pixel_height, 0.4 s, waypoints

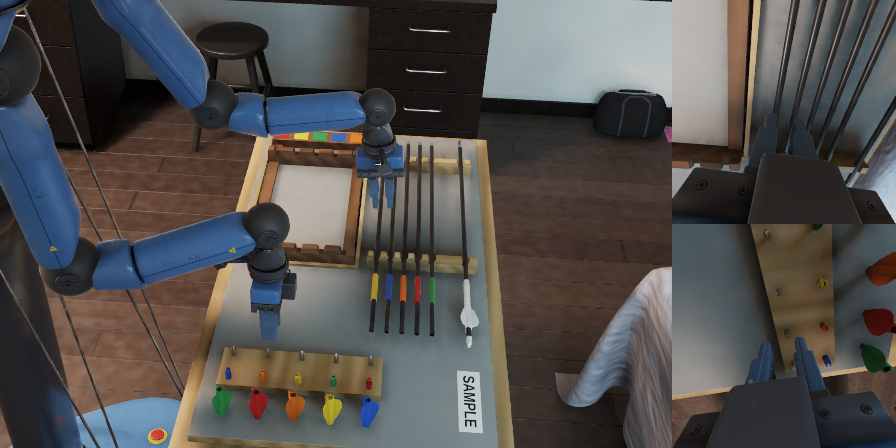R -99 1122 1166, 0 100 0, -9 0 -100, 26. L 115 1124 1551, 10 100 -1, 99 -10 -9, 19. Base. Camera 1229, 1 61 79, 100 -1 0

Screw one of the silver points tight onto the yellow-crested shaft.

R267344063501499501500 L378218057 B500500500
